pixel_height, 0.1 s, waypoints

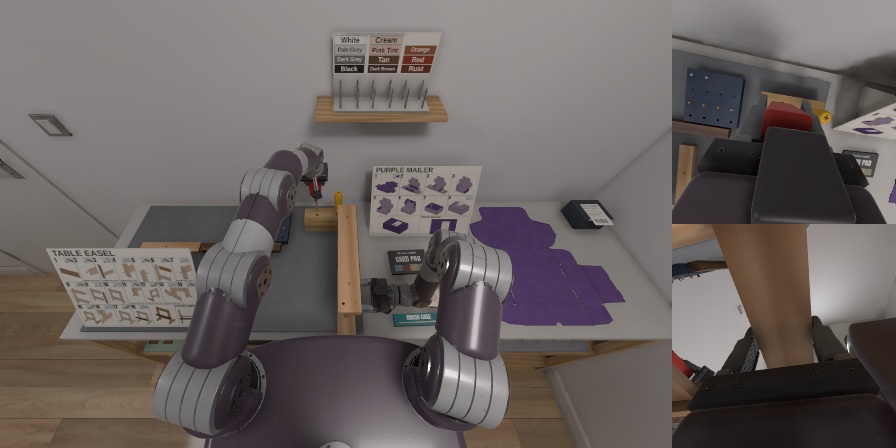R 38 781 307, -100 1 0, 0 0 -100, 70. L -77 660 690, -2 88 47, 100 1 2, 46. Base. Head -1 53. Camera 922, 0 80 60, 100 0 0

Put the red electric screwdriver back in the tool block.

R347294141499500501490 L314180263500500500490 B500500500 E502499
